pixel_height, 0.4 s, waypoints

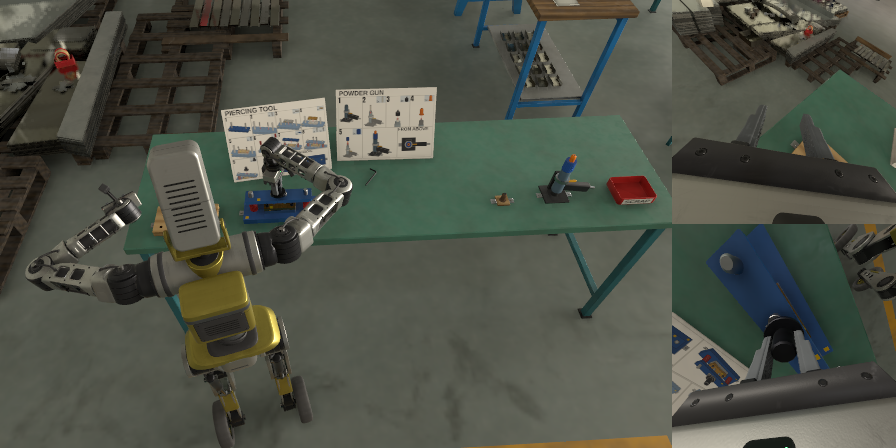R -233 1379 1244, 0 100 0, -30 0 -95, 29. L -765 1272 1090, -54 53 65, 77 0 64, 48. Base. Camera 1518, -1 79 61, 100 1 0

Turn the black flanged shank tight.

R276187139500500499514 L116201246 B500500500
